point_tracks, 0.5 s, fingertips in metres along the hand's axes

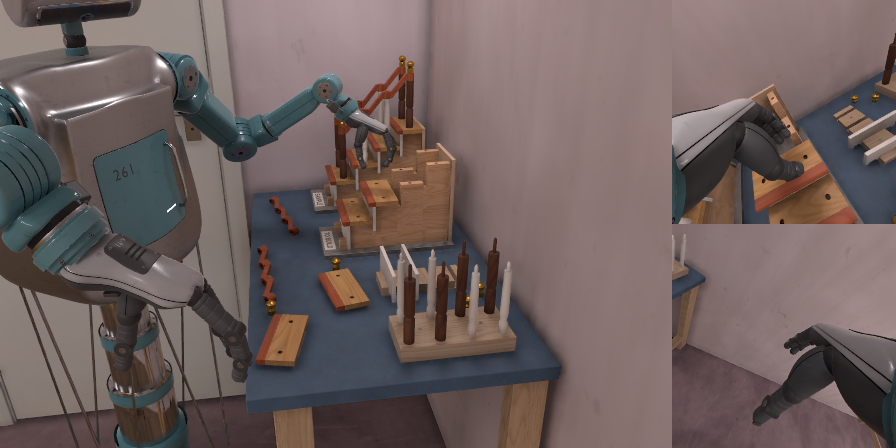R -146 128 545, 10 90 42, 99 -3 -16, 96, tips 15 -12 123, 21 106 124, 4 106 125. L 100 -156 1475, 8 98 16, -99 10 -10, 42, tips 15 -16 125, 21 -74 126, 4 -73 125. Base. Camera 1597, -4 -91 -42
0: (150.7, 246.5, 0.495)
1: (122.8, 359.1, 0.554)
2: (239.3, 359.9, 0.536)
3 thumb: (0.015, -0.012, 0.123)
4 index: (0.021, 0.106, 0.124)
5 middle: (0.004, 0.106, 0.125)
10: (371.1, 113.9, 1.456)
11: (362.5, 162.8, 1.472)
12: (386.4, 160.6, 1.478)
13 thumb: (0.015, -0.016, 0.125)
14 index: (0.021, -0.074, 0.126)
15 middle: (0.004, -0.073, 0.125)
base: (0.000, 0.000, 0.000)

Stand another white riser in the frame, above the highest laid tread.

0: (150.7, 246.5, 0.495)
1: (123.0, 359.1, 0.554)
2: (239.4, 359.9, 0.536)
10: (383.5, 124.7, 1.358)
11: (376.5, 175.9, 1.386)
12: (393.0, 174.8, 1.390)
13 thumb: (0.015, -0.027, 0.125)
14 index: (0.021, -0.066, 0.125)
15 middle: (0.004, -0.067, 0.125)
